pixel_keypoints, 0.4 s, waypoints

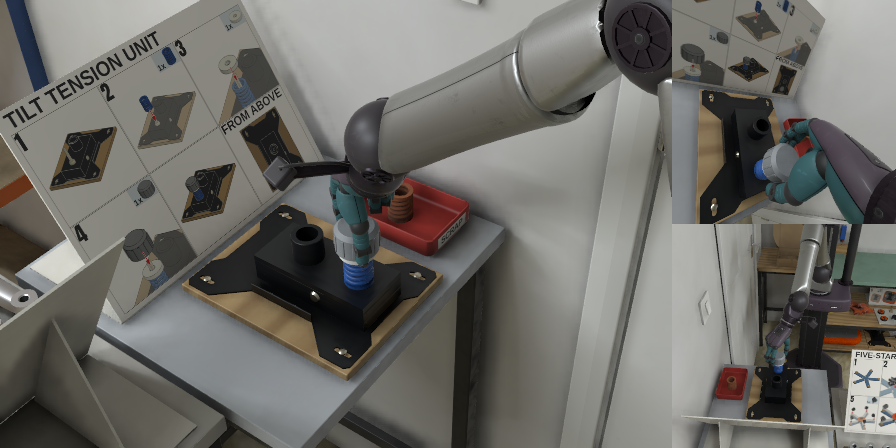R 23 13 1065, 7 77 63, -19 -61 77, 61, tips 15 9 124, 24 85 125, 6 84 125, -10 40 62, -22 39 57. Camera 819, -6 -77 -64

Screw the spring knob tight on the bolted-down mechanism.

R512392500543533511493498490t500500500i500501500m500500500r500500503l500500502
